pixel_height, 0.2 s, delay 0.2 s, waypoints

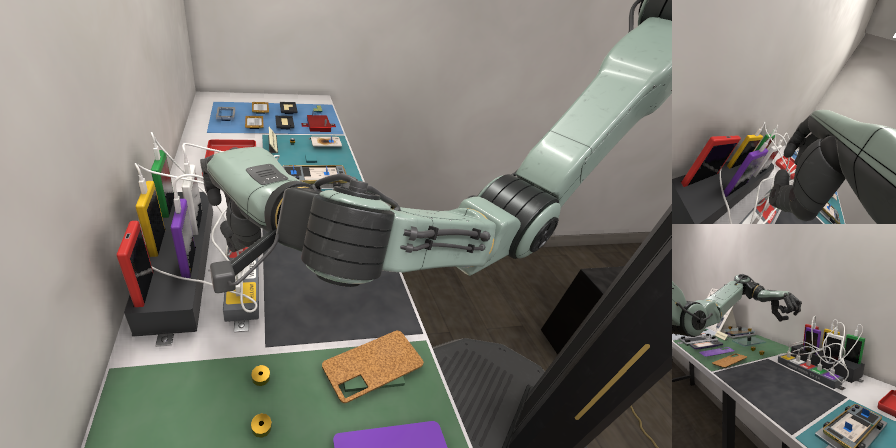R -128 334 429, -37 83 42, -46 -56 69, 12, tips 22 35 129, 23 79 131, 8 53 89, -14 49 80. Base. Camera 532, 5 61 79, 100 -9 0

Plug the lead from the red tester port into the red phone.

R216259126490511499499t500500500i500499500m500500500r500500500 B500500500
